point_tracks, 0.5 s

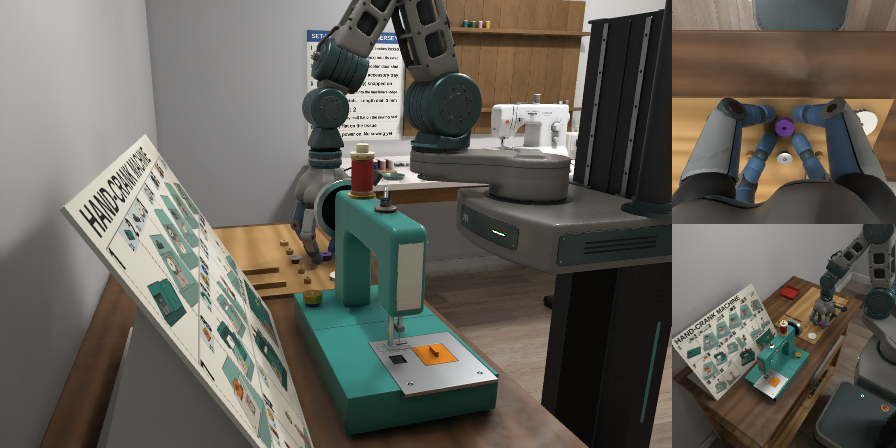R -19 50 966, 0 97 26, -49 22 -84, 38, tips 0 -28 157, 28 0 158, 0 29 158, -28 0 157. Base. Camera 324, 0 -97 -26
0: (324.4, 186.7, 0.935)
1: (332.2, 245.6, 0.990)
2: (316.6, 253.9, 0.941)
3: (0.000, -0.028, 0.157)
4: (0.028, 0.000, 0.158)
5: (0.000, 0.029, 0.158)
6: (-0.028, 0.000, 0.157)
base: (0.000, 0.000, 0.000)

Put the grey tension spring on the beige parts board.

0: (324.3, 178.0, 0.931)
1: (332.6, 237.5, 0.987)
2: (316.1, 245.8, 0.936)
3: (0.000, -0.030, 0.157)
4: (0.030, 0.000, 0.157)
5: (0.000, 0.030, 0.158)
6: (-0.029, 0.000, 0.157)
